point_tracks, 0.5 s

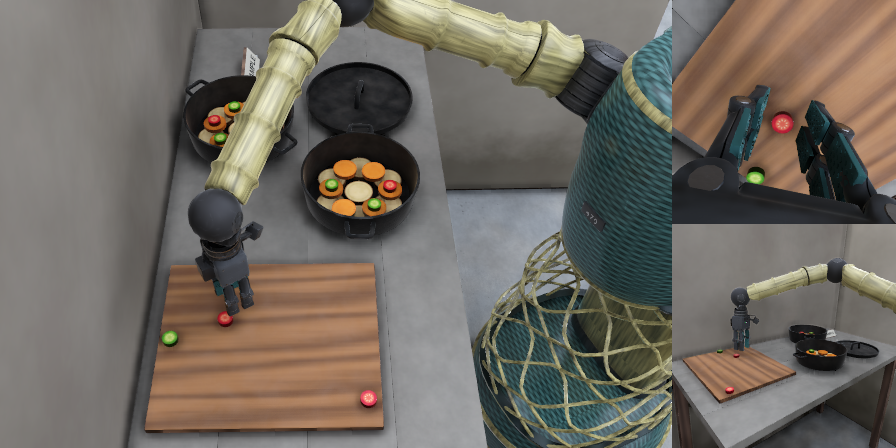R -192 130 1330, 1 63 78, 51 67 -54, 41. Base. Camera 1993, 0 -63 -78
0: (223.8, 254.7, 1.237)
1: (225.4, 281.1, 1.347)
2: (239.6, 304.5, 1.314)
base: (0.000, 0.000, 0.000)

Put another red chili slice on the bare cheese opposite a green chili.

0: (208.7, 269.0, 1.231)
1: (210.9, 294.4, 1.341)
2: (225.1, 318.1, 1.308)
